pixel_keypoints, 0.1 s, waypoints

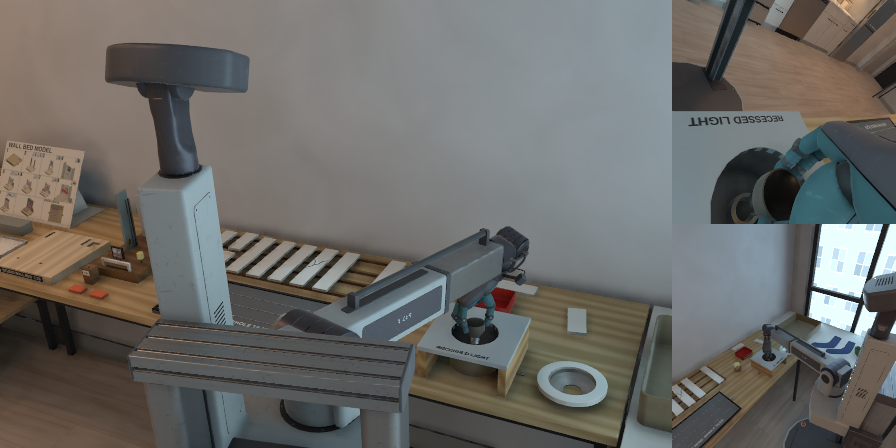R 355 256 1927, 13 89 44, -97 21 -14, 42, tips 16 18 122, 24 76 123, 6 76 123, -8 29 64, -17 31 56. Base. Camera 1196, -6 -90 -43

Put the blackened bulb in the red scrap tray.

R637558503648620494629619507t502531490i499488498m500480493r500500500l500500501 B501500500
